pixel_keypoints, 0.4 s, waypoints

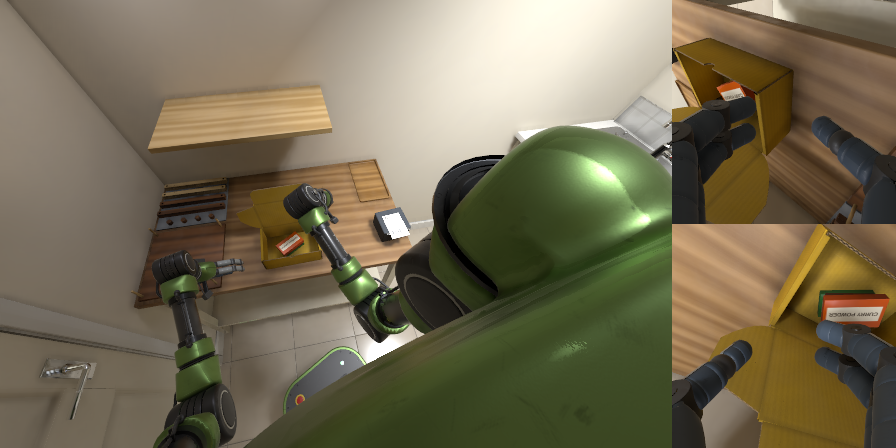R -65 -28 872, -12 34 93, -70 64 -32, 49, tips 0 -34 146, 12 33 147, -12 32 147. L -351 156 842, 51 7 86, -80 40 44, 43, tips 0 31 146, 12 -30 147, -12 -29 147. Base. Head -37 56. Camera 919, 0 -55 -83

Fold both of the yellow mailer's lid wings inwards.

R486444508488461505479479504t500503500i500497500m500498500 L365532493390539498405538493t500500500i500500500m500500500 B500500500
